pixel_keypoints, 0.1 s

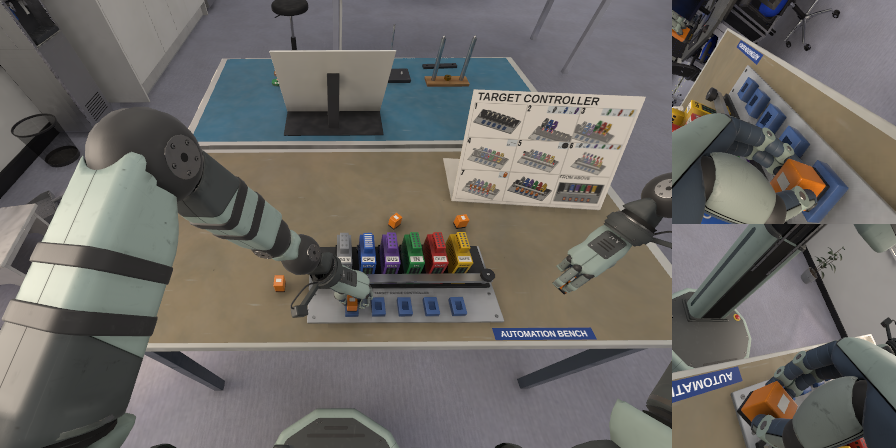R 441 108 570, -1 60 80, -87 39 -30, 17, tips 13 25 104, 20 54 105, 5 54 105, -8 36 47. L 36 170 656, 1 58 81, -100 -4 4, 15, tips 14 -25 104, 20 -53 105, 5 -52 105, -8 -36 47. Base. Head 0 53. Camera 1493, 0 -61 -80

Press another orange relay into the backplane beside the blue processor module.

R778532499735579496727587504t502516495i499492497m500492496r500500500 L518578496510614496520615497t505461478i497520492m499521489r500500500 B500500500
